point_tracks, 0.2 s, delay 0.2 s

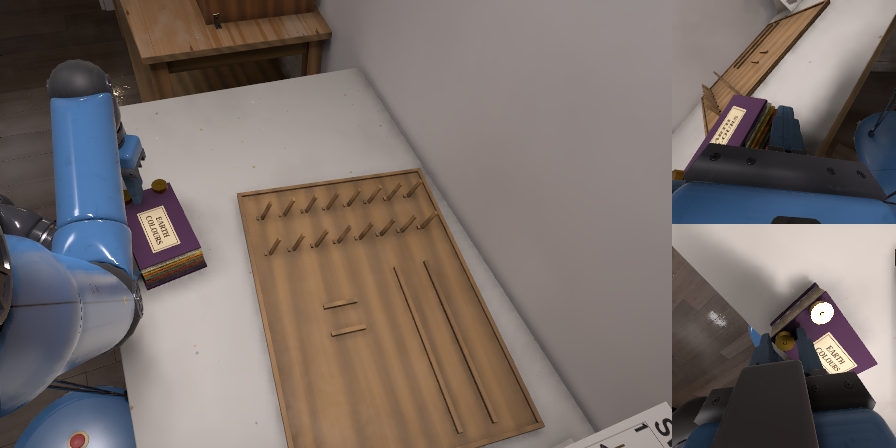R -365 -53 826, -10 58 81, 99 10 5, 36. L -334 86 781, 87 44 24, -48 87 14, 0. Base. Camera 758, 11 -57 -81
0: (102.5, 142.5, 0.729)
1: (106.3, 190.5, 0.824)
2: (139.2, 193.8, 0.828)
10: (55.7, 244.4, 0.752)
11: (127.3, 281.3, 0.782)
12: (132.5, 270.8, 0.779)
base: (0.000, 0.000, 0.000)

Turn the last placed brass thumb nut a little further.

0: (103.3, 142.9, 0.729)
1: (108.5, 201.1, 0.813)
2: (137.0, 183.9, 0.840)
10: (56.0, 244.3, 0.752)
11: (127.6, 281.1, 0.782)
12: (132.7, 270.6, 0.780)
